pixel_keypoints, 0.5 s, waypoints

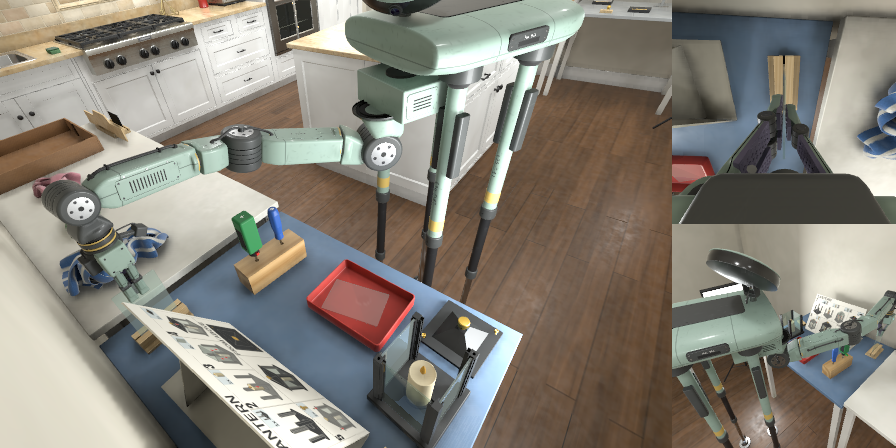R -448 147 772, 7 75 66, -80 -35 49, 2. Base. Camera 1505, -7 -75 -66

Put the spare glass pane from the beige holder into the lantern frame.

R310471403338541418332538410 B500500500
